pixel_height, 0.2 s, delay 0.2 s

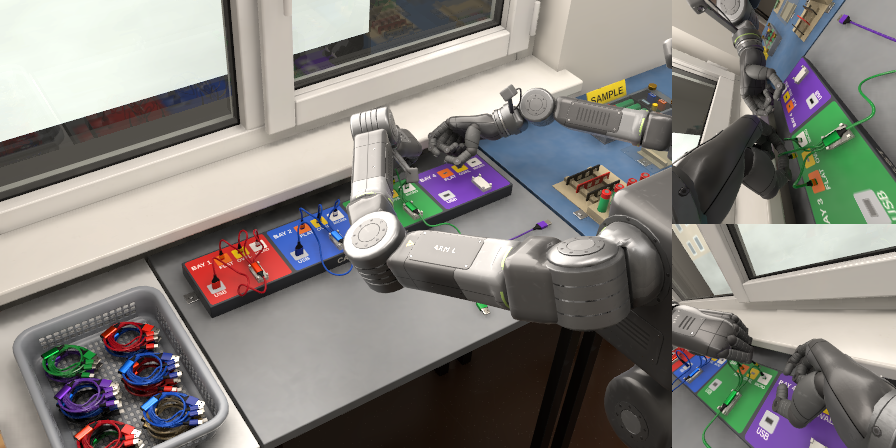R 215 1082 1405, -57 63 -52, -67 0 74, 6, tips 17 32 106, 18 62 108, 6 44 74, -10 41 66, -21 39 59. L 118 1082 1363, -22 93 28, -78 1 -63, 0, tips 16 -41 108, 19 -51 109, 7 -44 69, -10 -40 62, -21 -40 56. Base. Camera 1160, 0 67 75, 100 0 0

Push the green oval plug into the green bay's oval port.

R439161079500500500499t500500500i500500500m500500500r500500499l500500500 L391174078500493500500t502495498i501504498m500500499r500499499l500499500 B500500500
